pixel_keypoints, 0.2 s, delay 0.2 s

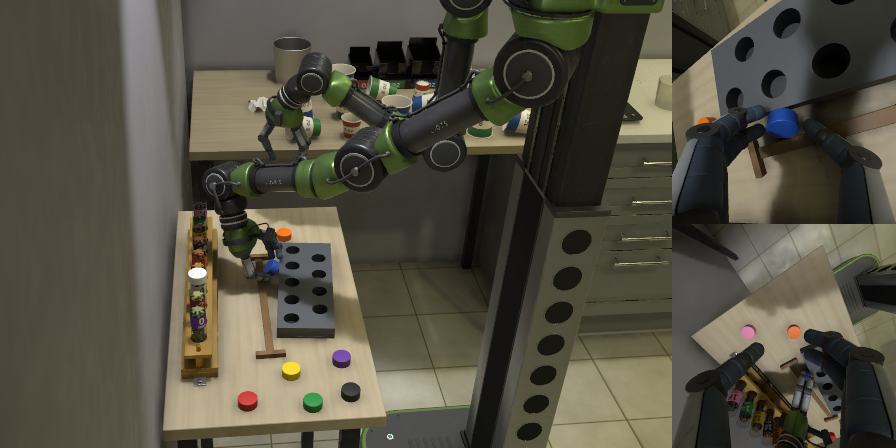R -124 -160 1909, -4 84 55, 95 21 -25, 43, tips 0 -31 146, 12 30 146, -12 30 146. L -150 93 1815, 47 56 68, -28 83 -49, 41, tips 0 30 145, 12 -28 147, -12 -28 147. Base. Camera 1984, 4 -84 -54

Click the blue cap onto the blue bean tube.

R448331500434395500461403500t500500500i500500500m500500500 L405518501428581500438542502t500500500i500500500m500500500 B500500500
